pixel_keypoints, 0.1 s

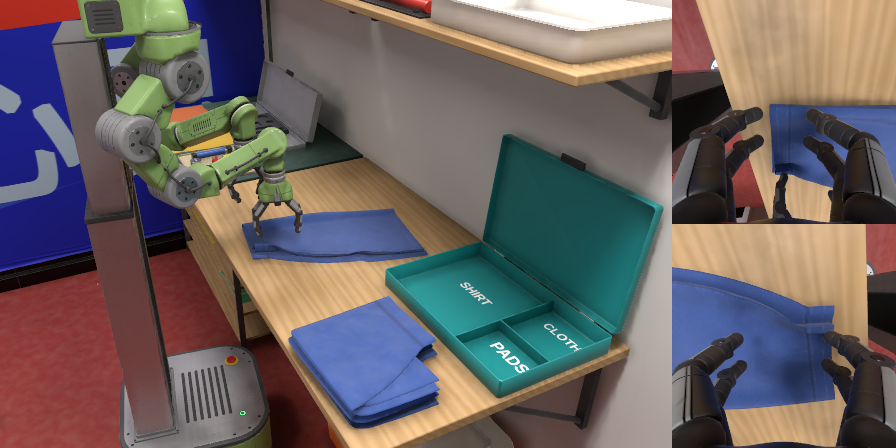R -163 10 1729, 2 87 48, -98 10 -15, 90, tips 19 -53 147, 18 53 147, -18 53 147, -18 -54 147. L -262 -88 1829, 1 88 48, 96 -15 25, 48, tips 18 32 147, 18 -32 147, -18 -32 147, -18 32 147. Base. Camera 920, -1 -87 -48

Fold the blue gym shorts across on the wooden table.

R434445503454499503418506502t500505500i500495500m500496500r500505500 L409400501422453501403457502t500499500i500502500m500501500r500499500 B500500500
